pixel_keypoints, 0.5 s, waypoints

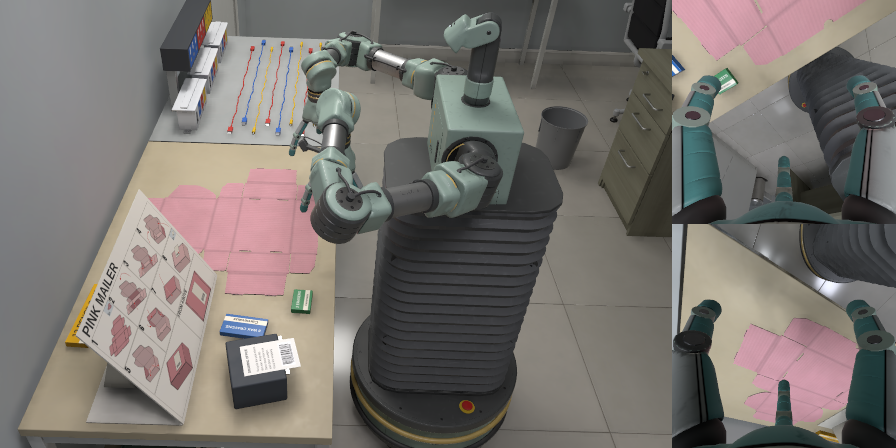R -52 -229 1807, -3 77 63, -3 63 -77, 142, tips 0 -82 147, 71 41 147, -71 41 147. L -2 -63 1484, -3 77 64, 3 -63 77, 142, tips 0 82 147, 71 -41 147, -71 -41 147. Base. Camera 1105, 3 -77 -64

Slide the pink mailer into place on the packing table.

R481326499 L500396499 B516425505
